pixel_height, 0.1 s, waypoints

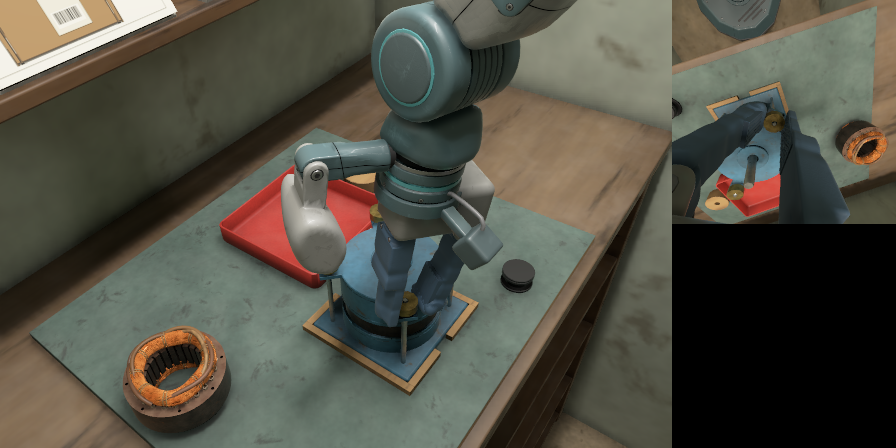R 30 424 356, -14 99 -4, -94 -14 -30, 24. Camera 545, -4 66 75, 100 6 0

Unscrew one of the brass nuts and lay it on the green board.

R398309119500440500477
